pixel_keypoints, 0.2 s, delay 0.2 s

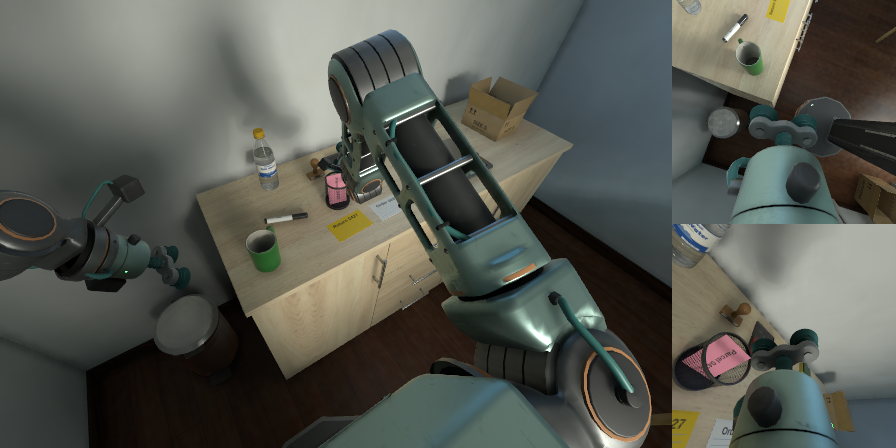R 11 -196 828, -29 -56 78, 17 -83 -54, 40. L -242 65 441, 37 28 89, 62 64 -46, 40. Camera 692, 0 -65 -76

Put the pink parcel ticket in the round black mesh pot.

R523399403507408428509374443 L252539499
